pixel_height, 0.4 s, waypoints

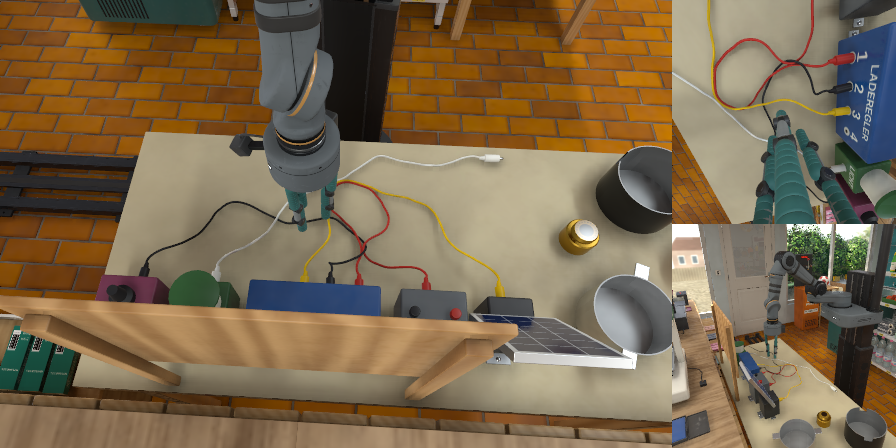R -42 687 356, 1 100 -4, 52 -4 -86, 36. Base. Camera 776, 0 90 44, 100 0 0

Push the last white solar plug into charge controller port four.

R388178085501475498500 B500500500
